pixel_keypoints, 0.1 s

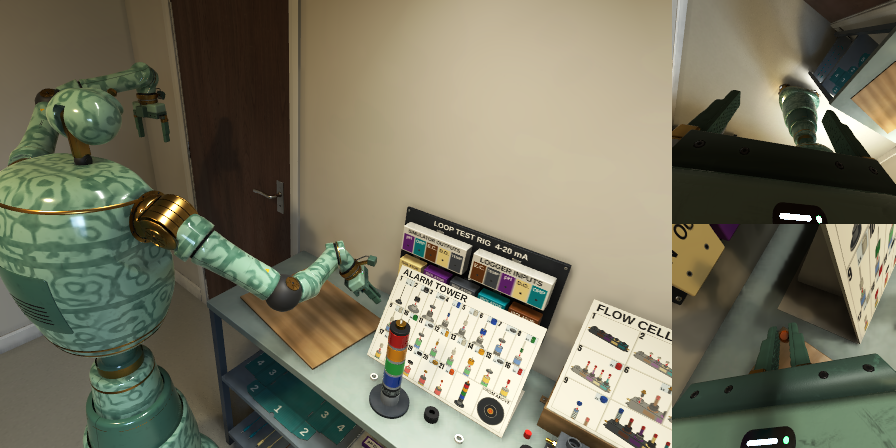R 132 240 1322, 63 70 33, -5 46 -89, 14. L -668 -322 1487, -5 88 47, 91 23 -34, 110. Base. Camera 943, 4 -88 -46

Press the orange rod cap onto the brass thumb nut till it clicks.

R512559467535594462534600471 L313318500 B500500500
